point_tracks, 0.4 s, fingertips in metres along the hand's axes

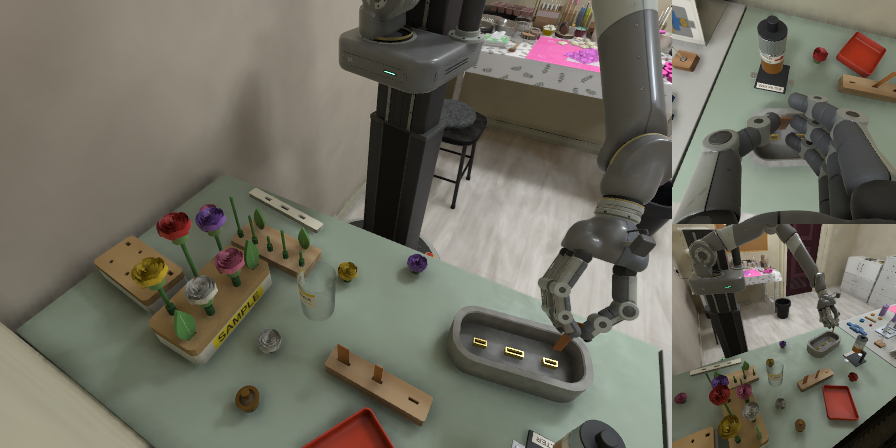R 388 160 586, -32 95 5, -92 -32 24, 11, tips 0 -17 175, 30 14 177, 0 18 178, -30 14 177. Camera 683, 0 -71 -70
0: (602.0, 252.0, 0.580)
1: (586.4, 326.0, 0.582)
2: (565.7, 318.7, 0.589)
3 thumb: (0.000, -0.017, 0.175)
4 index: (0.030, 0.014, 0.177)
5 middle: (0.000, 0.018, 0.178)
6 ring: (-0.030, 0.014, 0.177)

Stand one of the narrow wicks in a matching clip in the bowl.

0: (603.1, 258.6, 0.599)
1: (584.5, 329.0, 0.602)
2: (571.6, 324.4, 0.606)
3 thumb: (0.000, -0.014, 0.174)
4 index: (0.030, 0.014, 0.178)
5 middle: (0.000, 0.012, 0.176)
6 ring: (-0.030, 0.014, 0.178)
